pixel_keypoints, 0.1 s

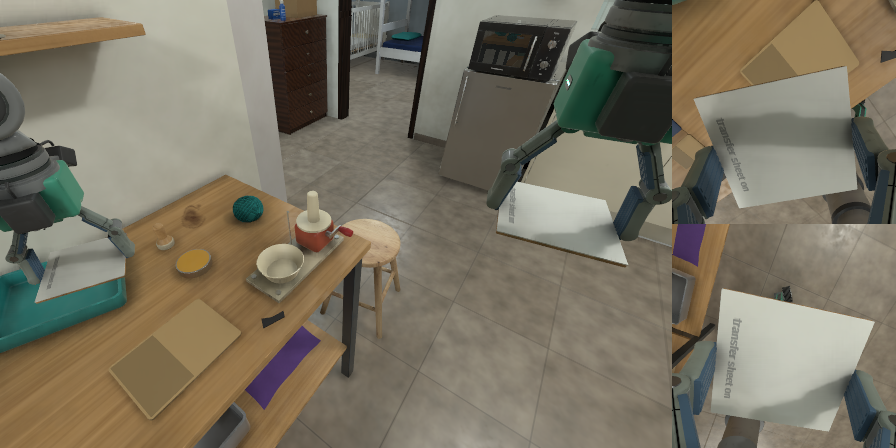R 204 -11 285, 0 76 65, 91 28 -32, 89. L -340 51 416, 0 77 63, 89 -29 35, 89. Base. Head 0 40. Camera 1368, 0 -77 -64

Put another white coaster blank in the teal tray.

R800271500671465485768498517 L192467598276552569211580596 B500500500 E499500
